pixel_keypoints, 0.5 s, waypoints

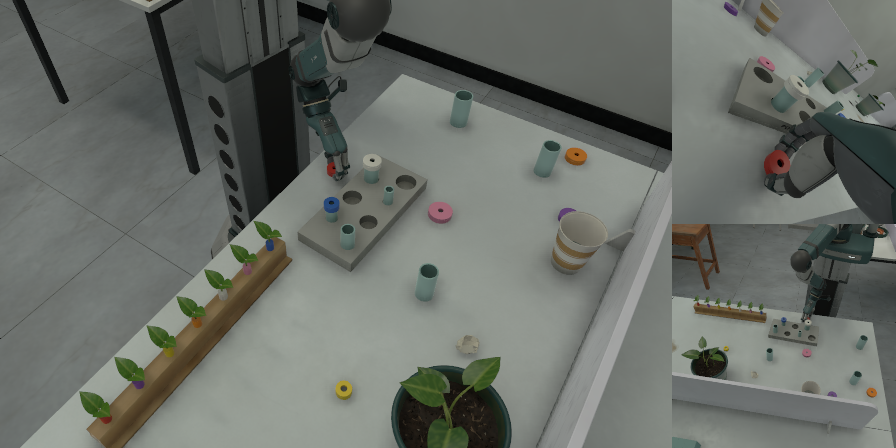R -3 -134 1325, 0 65 76, 41 69 -59, 33, tips 15 23 124, 24 70 126, 6 71 125. Base. Camera 938, 0 -65 -76

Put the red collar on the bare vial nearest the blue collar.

R497343480495396478501411485t500508498i499496499m500497499
